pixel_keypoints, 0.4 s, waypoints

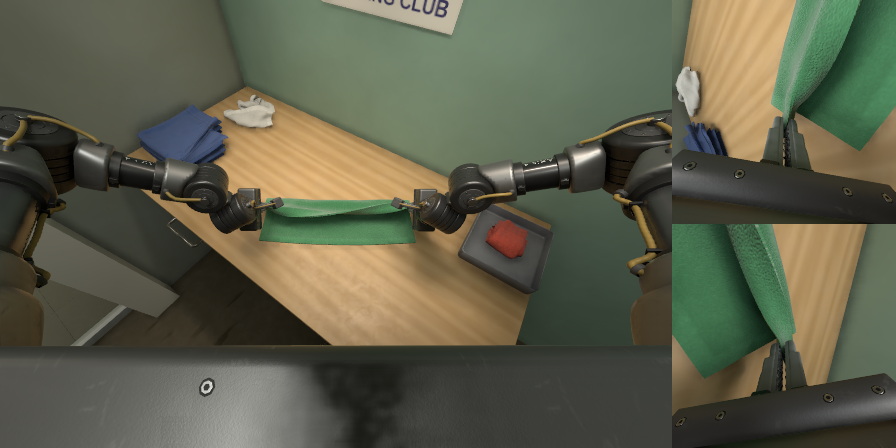R 236 -50 749, 0 -13 99, 1 -99 -13, 6. L -230 -53 750, 0 -14 99, 0 99 14, 4. Base. Head 0 57. Camera 1533, 0 -54 -84

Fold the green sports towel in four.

R589502509574497508576481503 L412499509426491505425483505 B500500500
